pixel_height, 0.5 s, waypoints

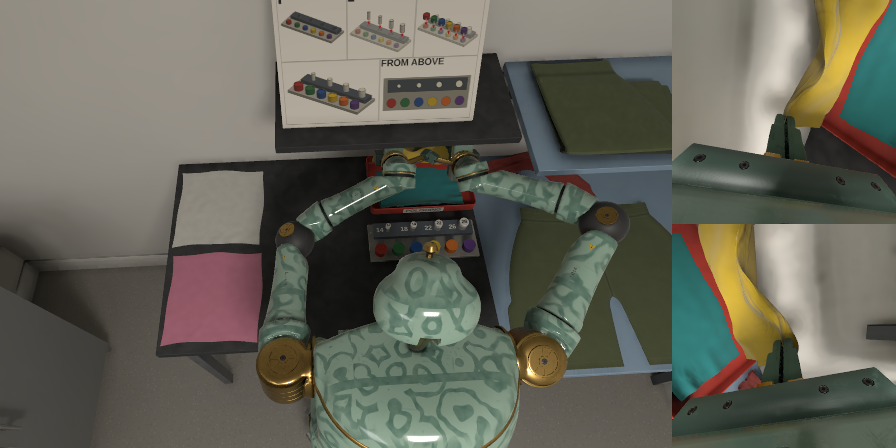R 319 1015 778, -4 51 86, -3 -86 51, 2. L 147 1016 777, -3 52 85, 2 85 -52, 2. Base. Camera 1197, 0 89 46, 100 0 0

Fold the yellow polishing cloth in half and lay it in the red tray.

R449143180500500500498 L380145180501499499499 B500500500
